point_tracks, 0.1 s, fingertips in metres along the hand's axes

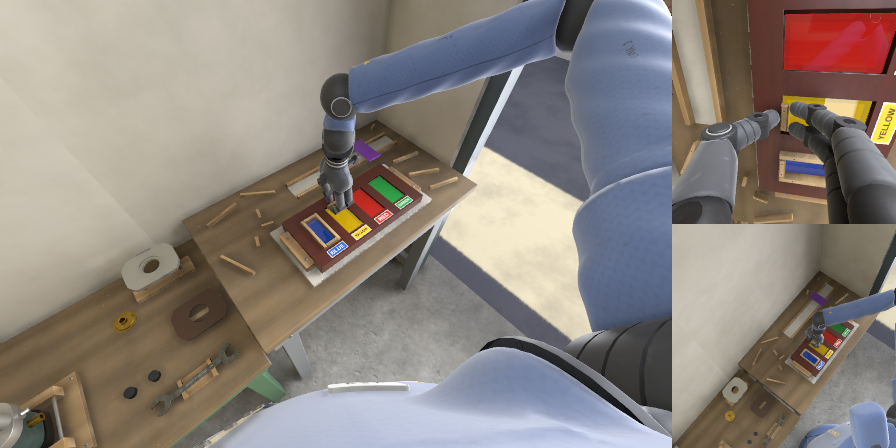R -9 -71 896, -6 50 86, 61 70 -37, 12, tips 0 -18 177, 15 17 178, -15 17 178. Base. Head -13 53. Camera 743, 0 -60 -80
0: (334.3, 175.4, 0.793)
1: (329.1, 196.9, 0.902)
2: (335.3, 203.7, 0.890)
3 thumb: (0.000, -0.018, 0.177)
4 index: (0.015, 0.017, 0.178)
5 middle: (-0.015, 0.017, 0.178)
base: (0.000, 0.000, 0.000)
head: (-0.228, 0.926)

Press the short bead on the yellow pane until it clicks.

0: (333.9, 174.9, 0.793)
1: (328.9, 196.6, 0.902)
2: (335.4, 203.7, 0.890)
3 thumb: (0.000, -0.019, 0.177)
head: (-0.228, 0.924)
